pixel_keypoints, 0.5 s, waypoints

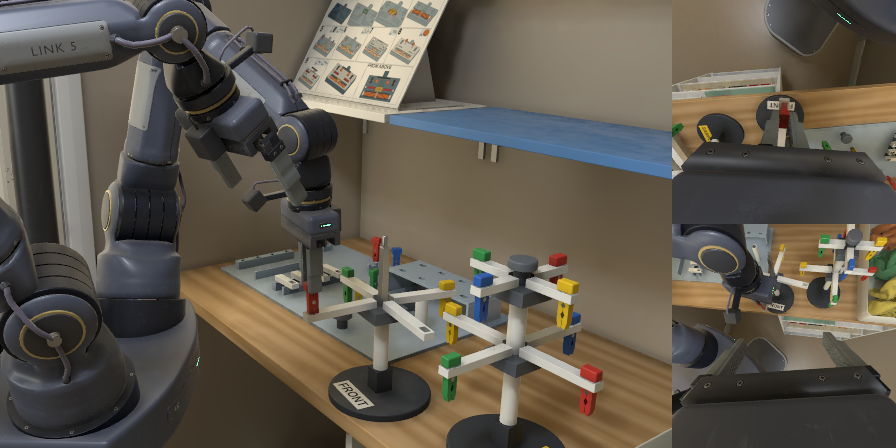R -89 -48 860, 37 70 62, 72 21 -66, 110. L -37 87 1068, 2 95 32, -44 -28 86, 13. Base. Camera 597, 2 -96 -28

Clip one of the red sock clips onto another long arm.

L472473501471581499478592503 B500500500
